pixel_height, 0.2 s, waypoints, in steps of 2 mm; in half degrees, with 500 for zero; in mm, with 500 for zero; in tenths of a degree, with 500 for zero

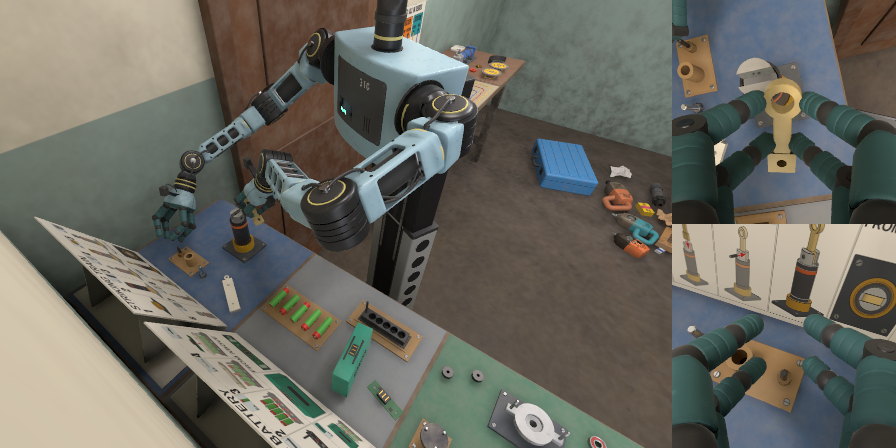R -464 714 693, -21 61 -76, -96 1 27, 28, tips 19 -22 131, 19 22 131, -19 23 131, -19 -22 131. L -221 633 728, -41 86 31, 74 12 66, 21, tips 18 17 130, 19 -19 131, -19 -13 131, -19 11 130. Base. Camera 1675, 1 69 72, 100 -2 0

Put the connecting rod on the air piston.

R170234481500500500499t500500500i500501500m500500500r500499500 L240197534529489523485t500485494i500525489m500525487r500477487 B500500500
